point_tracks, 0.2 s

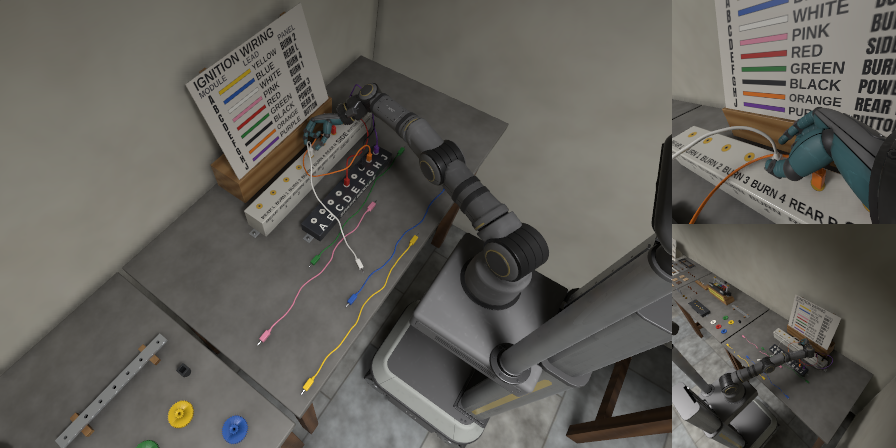R -71 -236 1193, -42 89 19, -85 -46 27, 16, tips 13 19 104, 13 60 105, 5 37 62. Base. Camera 1873, 1 -52 -85
0: (327.8, 104.5, 1.170)
1: (316.1, 145.4, 1.188)
2: (306.0, 140.5, 1.198)
3: (0.013, 0.019, 0.104)
4: (0.013, 0.060, 0.105)
5: (0.005, 0.037, 0.062)
base: (0.000, 0.000, 0.000)

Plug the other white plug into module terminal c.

0: (330.1, 98.8, 1.164)
1: (318.4, 139.9, 1.183)
2: (308.2, 135.1, 1.193)
3: (0.013, 0.020, 0.104)
4: (0.013, 0.059, 0.105)
